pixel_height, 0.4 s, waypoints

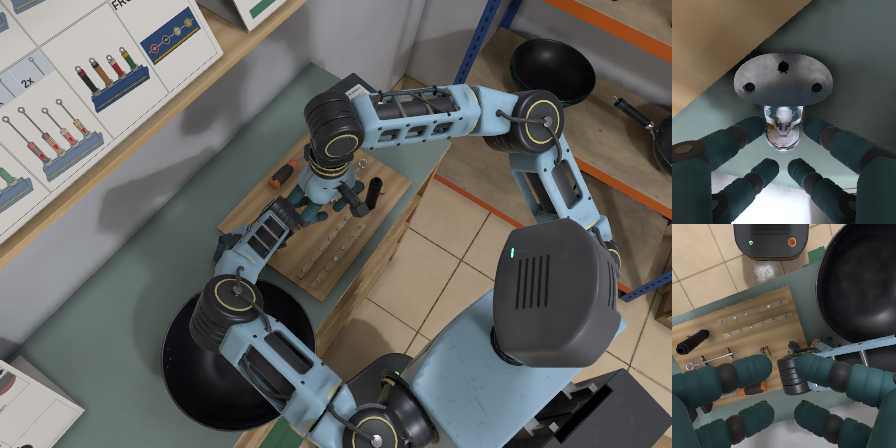R 41 719 404, 0 100 0, -80 0 -60, 13, tips 19 -15 109, 19 15 109, -19 15 109, -19 -15 109. L -166 1058 439, -58 80 -14, 25 1 -97, 27, tips 18 21 131, 19 -22 131, -19 -11 131, -19 11 131. Base. Camera 1090, 8 88 46, 100 -9 0

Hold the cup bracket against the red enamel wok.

R322207370500500500499t500500500i500500500m500500500r500500500 L225262031500500500478t500494500i500506500m500500500r500500500 B500500500
